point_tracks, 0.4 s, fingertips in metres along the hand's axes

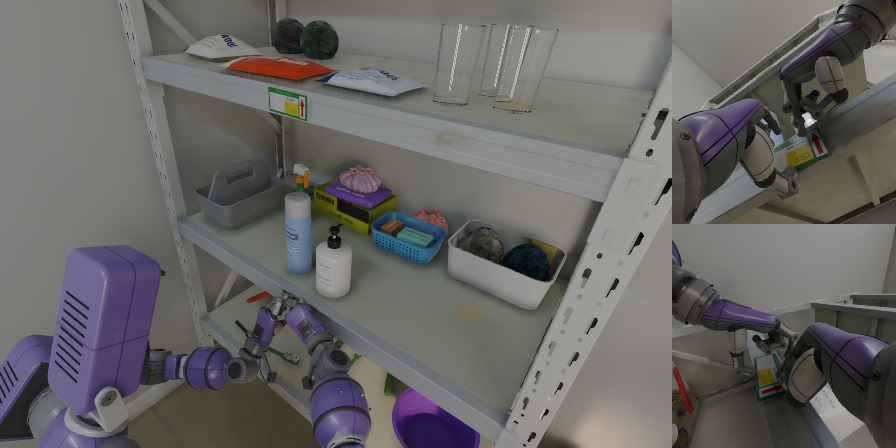R -95 239 1014, -2 -11 99, -70 -71 -9, 0, tips 21 44 80, 17 48 124, 6 44 75, -10 40 66. L -121 227 1048, 66 -48 57, 5 79 61, 37, tips 15 -11 112, 15 -83 113, 6 -44 74, -10 -40 66. Camera 1661, 3 -86 -51
0: (296.9, 327.2, 0.895)
1: (303.2, 312.6, 1.015)
2: (298.0, 307.5, 1.014)
3 thumb: (0.021, 0.044, 0.080)
4 index: (0.017, 0.048, 0.124)
5 middle: (0.006, 0.044, 0.075)
6 ring: (-0.010, 0.040, 0.066)
10: (259.5, 330.5, 0.979)
11: (293.6, 309.6, 1.065)
12: (291.1, 296.3, 1.030)
13 thumb: (0.015, -0.011, 0.112)
14 index: (0.015, -0.083, 0.113)
15 middle: (0.006, -0.044, 0.074)
16 ring: (-0.010, -0.040, 0.066)

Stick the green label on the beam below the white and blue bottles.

0: (298.4, 326.6, 0.900)
1: (304.5, 312.0, 1.020)
2: (299.4, 307.0, 1.018)
4 index: (0.017, 0.048, 0.125)
5 middle: (0.006, 0.044, 0.074)
10: (259.5, 330.5, 0.979)
11: (293.6, 309.5, 1.065)
12: (291.2, 296.2, 1.030)
